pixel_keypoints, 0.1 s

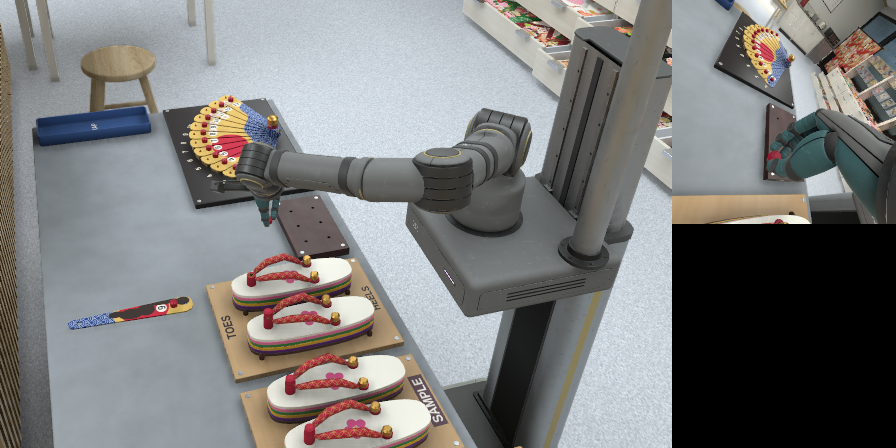R -130 -14 1468, -4 79 61, 20 -59 78, 9, tips 12 27 105, 21 48 106, 5 50 106. Base. Camera 984, 5 -80 -60

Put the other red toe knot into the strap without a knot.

R420443458420528463423517458t501507498i499496499m500497500 B500500500
